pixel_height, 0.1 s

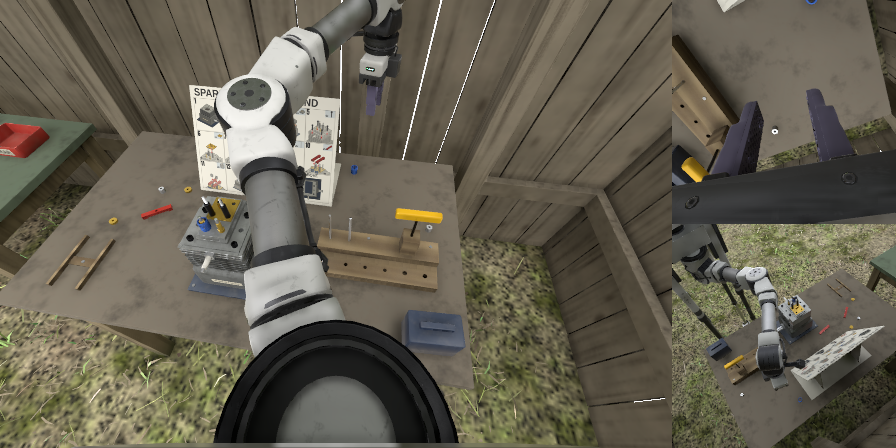R 89 395 635, 1 100 -2, 38 1 93, 37. Base. Head 0 54. Camera 693, 0 81 59, 100 0 0

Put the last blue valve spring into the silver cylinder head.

R383099297501528499500 B500500500
